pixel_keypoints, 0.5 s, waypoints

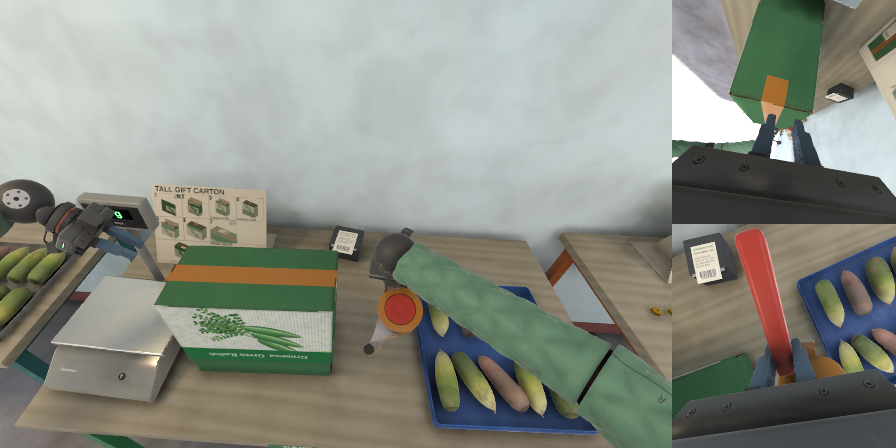R 150 150 804, 14 42 90, 97 13 -21, 22. L -460 56 689, 77 49 41, 3 -68 74, 24. Base. Camera 915, 2 -74 -68

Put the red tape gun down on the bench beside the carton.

R541606690533637636539641641 L278589667331590612323612616 B500500500
